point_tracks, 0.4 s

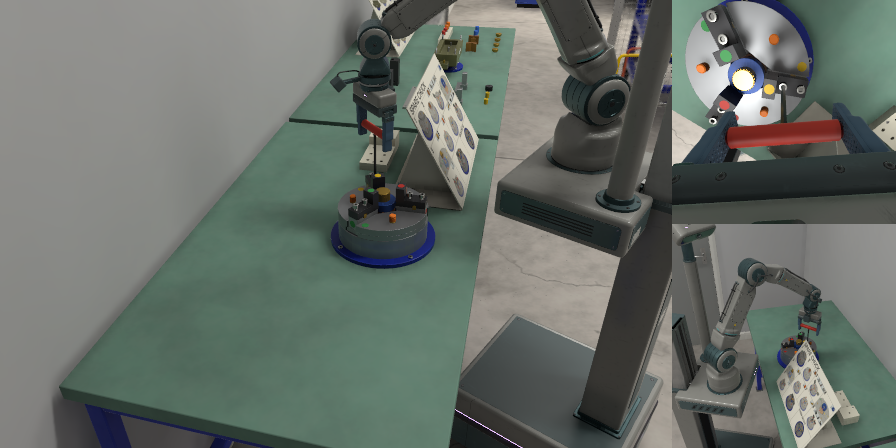R 88 -197 1393, 4 83 55, -48 -47 74, 95. Base. Camera 1679, -4 -84 -55
0: (373.3, 86.0, 1.327)
1: (387.2, 145.9, 1.350)
2: (360.5, 127.6, 1.435)
base: (0.000, 0.000, 0.000)

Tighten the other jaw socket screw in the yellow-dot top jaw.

0: (373.8, 86.6, 1.327)
1: (366.6, 147.0, 1.351)
2: (380.3, 127.9, 1.434)
